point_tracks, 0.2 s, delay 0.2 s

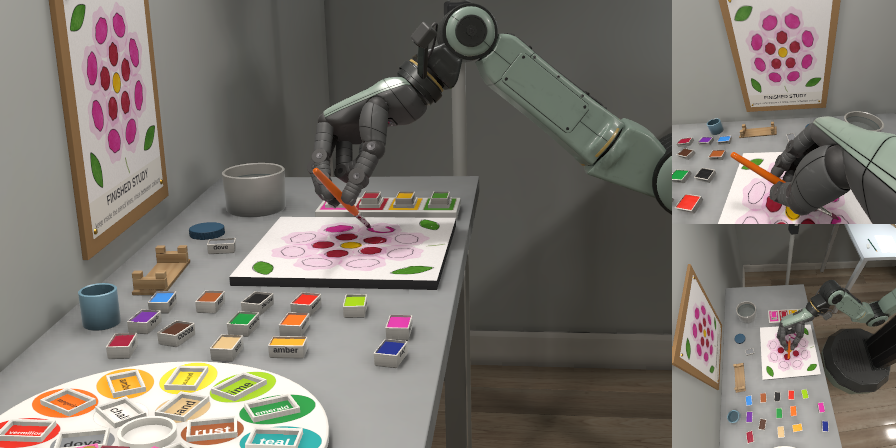R 5 -42 1299, -20 93 -30, -88 -4 47, 6, tips 20 42 149, 31 66 150, 8 69 150, -14 52 68. Camera 425, -5 -96 -29
0: (357.6, 103.9, 1.335)
1: (348.4, 190.0, 1.293)
2: (330.4, 189.5, 1.305)
3: (0.020, 0.042, 0.149)
4: (0.031, 0.066, 0.150)
5: (0.008, 0.069, 0.150)
6: (-0.014, 0.052, 0.068)

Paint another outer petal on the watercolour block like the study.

0: (373.6, 103.0, 1.337)
1: (362.7, 188.8, 1.297)
2: (348.6, 188.4, 1.306)
3: (0.024, 0.061, 0.143)
4: (0.028, 0.053, 0.145)
5: (0.008, 0.063, 0.147)
6: (-0.013, 0.052, 0.068)
